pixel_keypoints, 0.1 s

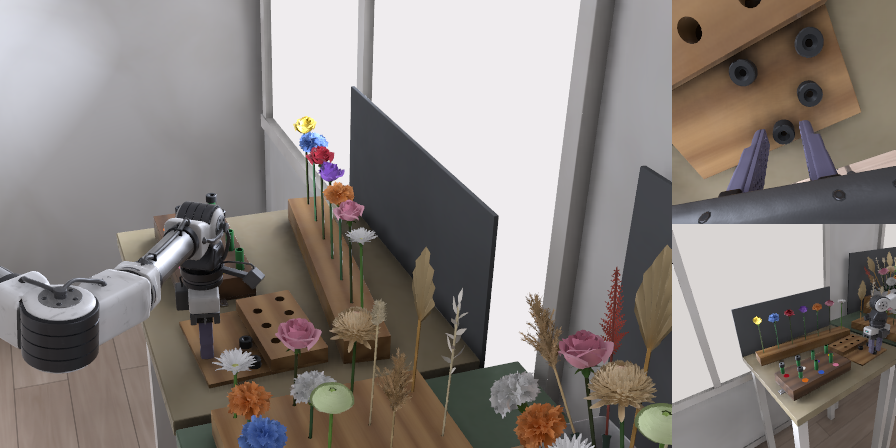R -215 200 1592, -1 89 45, 15 45 -88, 32. Camera 927, 1 -89 -45

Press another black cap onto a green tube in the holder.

R367591502
